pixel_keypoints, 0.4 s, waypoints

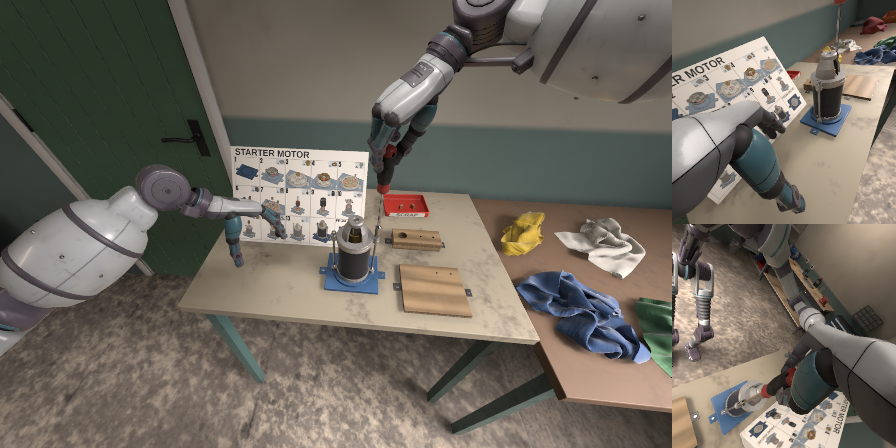R 101 -121 472, -10 65 76, -88 30 -38, 11, tips 17 37 152, 23 81 155, 9 56 79. L -197 57 647, 23 83 50, -65 51 -55, 111, tips 21 8 153, 34 -123 155, 9 -124 154. Base. Camera 610, 0 -73 -69

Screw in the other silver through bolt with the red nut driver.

R567318517555410510545411529t508542482i508459481m500500500 L405471501401554497444510504t500499500i500500500m500500500 B500500500
